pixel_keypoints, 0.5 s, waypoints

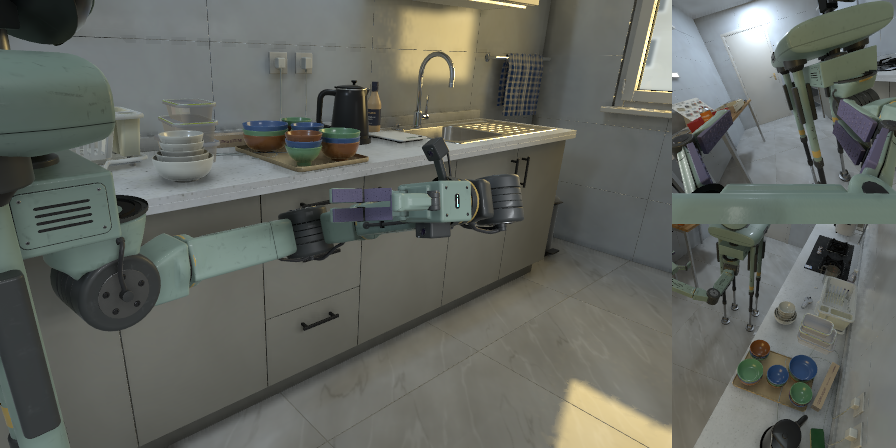R 27 -24 550, -86 4 -51, -51 -1 86, 120. Base. Camera 1150, 2 -94 -34

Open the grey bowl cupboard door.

R587457448531373474491396507 B500500500
